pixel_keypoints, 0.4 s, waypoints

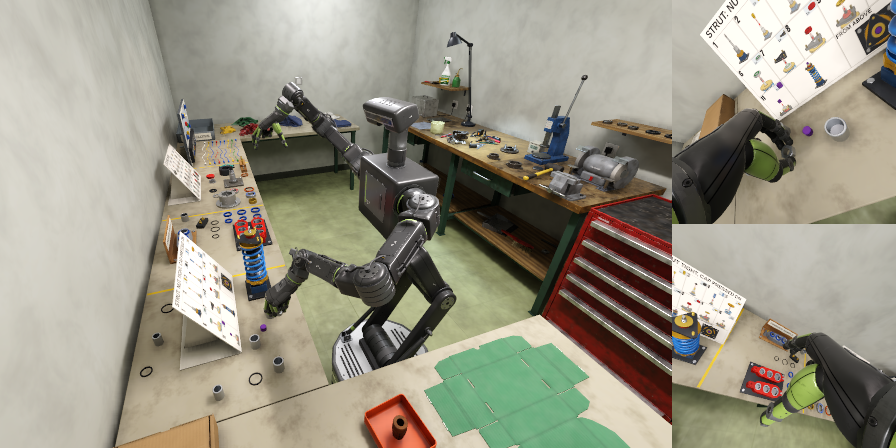R -267 -319 1324, 0 86 52, -99 8 -13, 96, tips 15 -13 123, 24 106 124, 6 106 125, -10 41 66, -22 39 60. L -197 299 1118, 0 86 50, 93 -19 33, 16, tips 15 -31 124, 24 -61 125, 7 -62 125, -10 -41 61, -21 -39 55. Base. Camera 929, 0 -86 -51

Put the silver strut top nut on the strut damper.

R431337500448381500420383500t500500500i500500500m500500500r500500500l500500500 L430546508437586506431589509t501489497i499506498m499505498r500499496l500499497 B500500500
